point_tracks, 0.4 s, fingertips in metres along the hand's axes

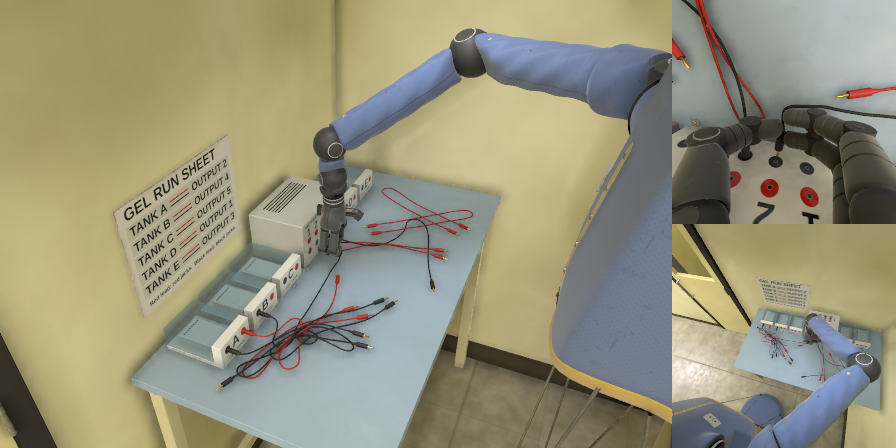R -3 72 1648, 2 76 65, -33 62 -72, 0, tips 0 -13 158, 15 8 159, -15 11 160. Base. Camera 1016, -2 -83 -55
0: (333.1, 216.4, 1.571)
1: (335.1, 245.0, 1.655)
2: (332.9, 249.3, 1.641)
3 thumb: (0.000, -0.013, 0.158)
4 index: (0.015, 0.008, 0.159)
5 middle: (-0.015, 0.011, 0.160)
base: (0.000, 0.000, 0.000)

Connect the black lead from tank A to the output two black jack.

0: (332.8, 216.1, 1.572)
1: (334.8, 244.7, 1.657)
2: (332.6, 249.1, 1.642)
3 thumb: (0.000, -0.008, 0.155)
4 index: (0.015, 0.006, 0.158)
5 middle: (-0.015, 0.006, 0.158)
